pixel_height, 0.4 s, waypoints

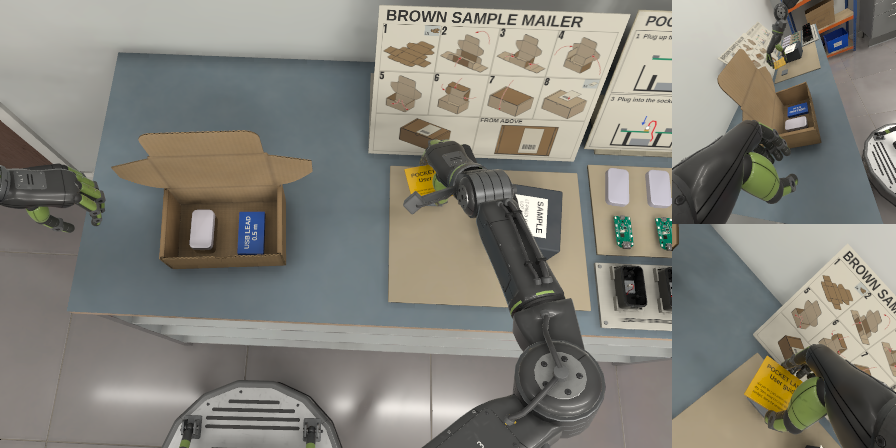R 181 930 385, 1 100 1, -23 -1 97, 66, tips 16 8 124, 21 91 128, 4 88 125, -12 89 122, -27 90 109. L -423 845 278, 7 98 -16, -93 0 -38, 28, tips 15 -25 124, 21 -68 125, 4 -68 125, -12 -69 122, -27 -71 109. Base. Camera 1014, 0 95 31, 100 0 0

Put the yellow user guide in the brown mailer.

R426178122499464500486t499512499i500502499m501491499r500500500l500500500 L080221169500500500501t500500500i500500500m500500500r500501500l500500500 B500500500
